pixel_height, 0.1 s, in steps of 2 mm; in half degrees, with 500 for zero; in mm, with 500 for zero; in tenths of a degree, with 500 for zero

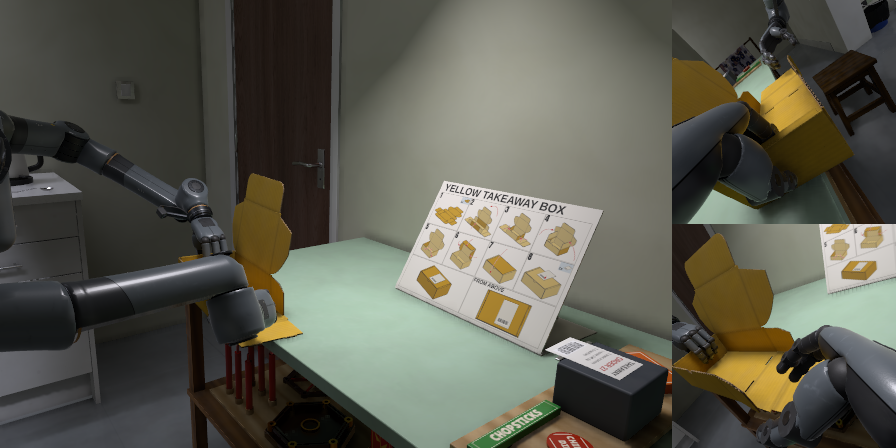R -185 390 905, -60 48 64, 73 0 69, 58, tips 17 5 124, 27 79 125, 6 80 125, -16 80 121. L -317 422 1247, 10 98 -17, -59 19 79, 5, tips 15 -35 123, 24 -56 124, 6 -57 124, -14 -61 121. Base. Camera 1261, 0 23 97, 100 -2 0

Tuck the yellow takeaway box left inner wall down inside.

R231311436501497502495t500505500i500500500m500499500r500500500 L207268419500500500495t503485495i499507497m500506498r500501500 B500500500
